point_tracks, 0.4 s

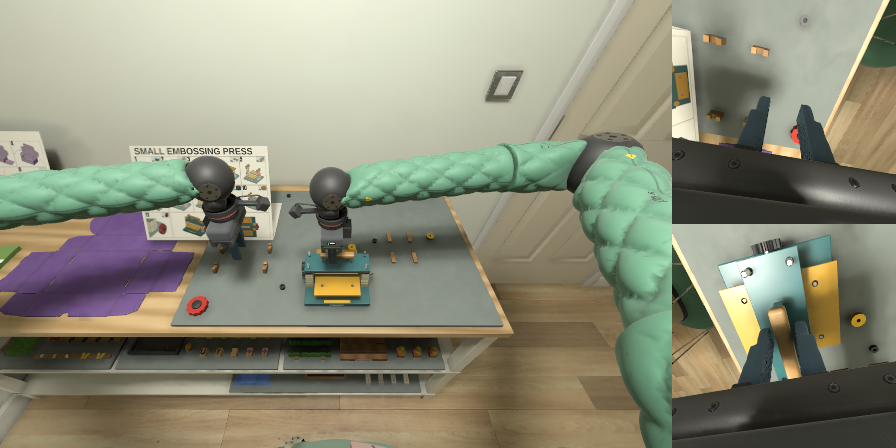R -9 78 667, 0 71 70, 0 -70 71, 24. L -240 62 639, 0 70 71, 0 71 -70, 30. Base. Camera 665, 0 -71 -71
0: (330.8, 219.8, 0.583)
1: (331.4, 260.2, 0.652)
2: (331.5, 246.6, 0.683)
10: (223.3, 212.6, 0.554)
11: (235.3, 256.3, 0.622)
12: (240.7, 240.4, 0.657)
base: (0.000, 0.000, 0.000)

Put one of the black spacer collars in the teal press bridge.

0: (337.0, 204.1, 0.570)
1: (336.3, 246.9, 0.639)
2: (337.6, 233.7, 0.670)
10: (223.2, 212.5, 0.554)
11: (235.3, 256.2, 0.622)
12: (240.7, 240.4, 0.657)
